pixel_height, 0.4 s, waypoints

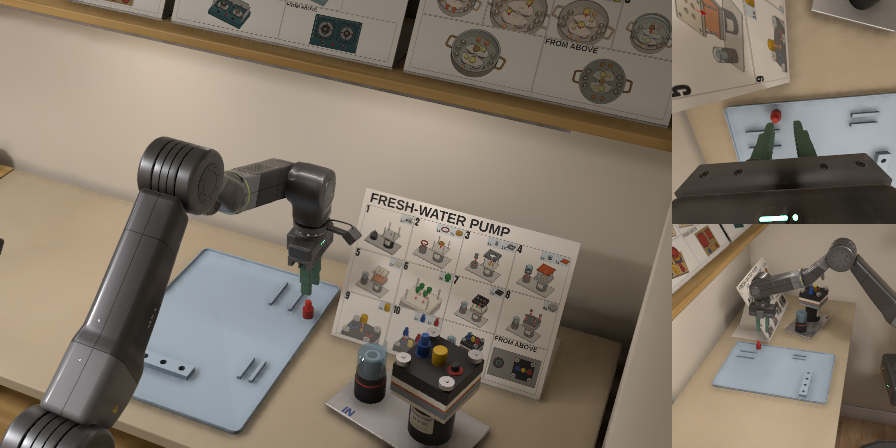R -10 1116 1448, 0 100 0, -39 0 -92, 27. Base. Camera 1219, 2 56 83, 100 -4 0

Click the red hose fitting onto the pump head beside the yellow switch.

R307287076500497500500
